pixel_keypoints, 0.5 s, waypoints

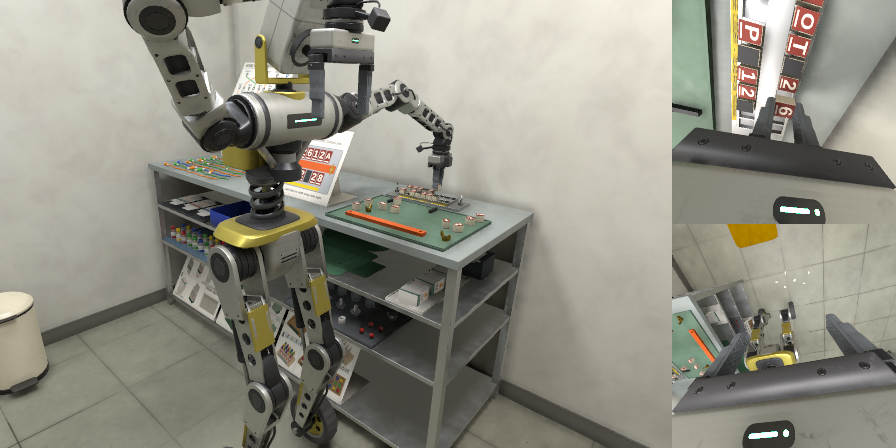R 10 -196 726, -2 94 34, -64 24 -73, 110. L 401 -157 1687, -2 94 34, 63 -25 74, 25. Base. Camera 1326, 2 -94 -34

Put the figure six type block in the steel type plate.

R507213501 L603397502601441499597444504 B499500500
